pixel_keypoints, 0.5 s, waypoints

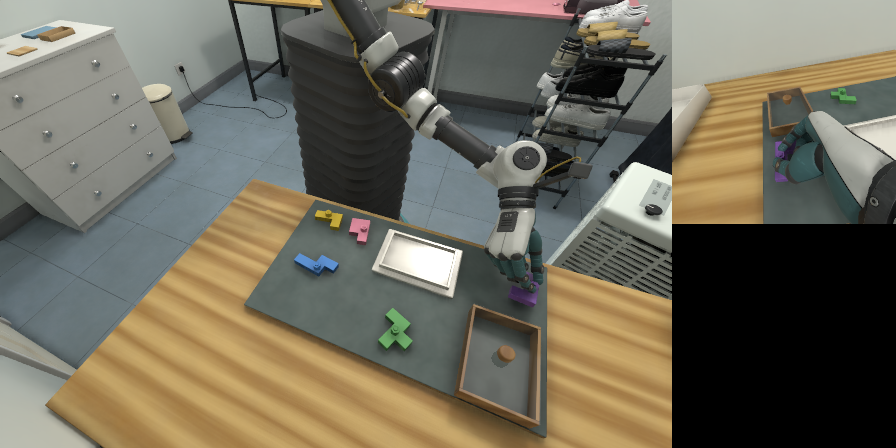R 361 107 561, 46 87 19, -77 50 -40, 2, tips 15 34 124, 16 59 125, 7 44 68, -10 40 60, -21 40 54. Base. Camera 569, -4 -65 -76

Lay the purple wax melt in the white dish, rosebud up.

R674496488699578486695586490t501510497i501491497m500500496r500502497l500501497 B500500500
